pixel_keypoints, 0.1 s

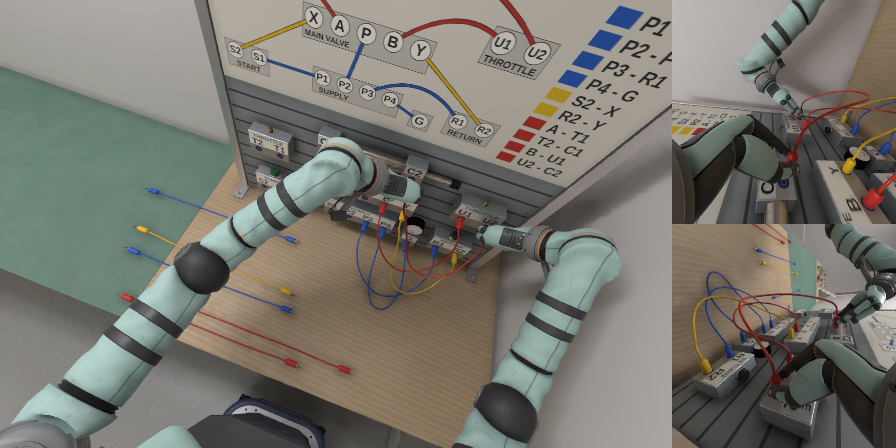R 326 22 686, 11 -10 99, -96 -26 8, 2, tips 13 29 104, 14 49 107, 6 38 52. L 143 -56 631, 29 0 96, -94 -21 29, 3, tips 13 -28 105, 13 -50 106, 6 -38 53. Base. Camera 809, 11 -49 -86

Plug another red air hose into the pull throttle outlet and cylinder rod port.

R670525503650513503643511502t498518493i503479491m500500500 L564448502565455500573457503t501492498i501509497m500500501 B500500500
